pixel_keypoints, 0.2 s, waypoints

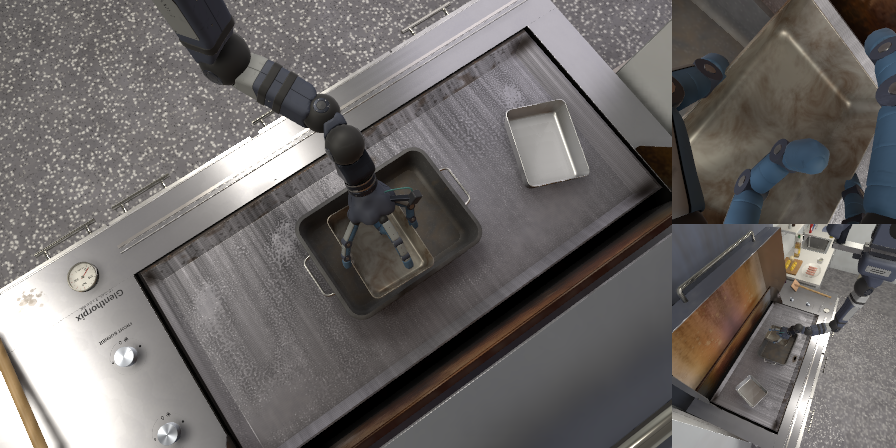R 107 34 1057, 36 70 62, -84 53 -11, 145, tips 0 -65 146, 86 0 147, -1 96 139, 21 0 94. Base. Camera 1275, 0 -23 -97

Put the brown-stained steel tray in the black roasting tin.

R540441513587474512530533513t500517500i500500500m501480508
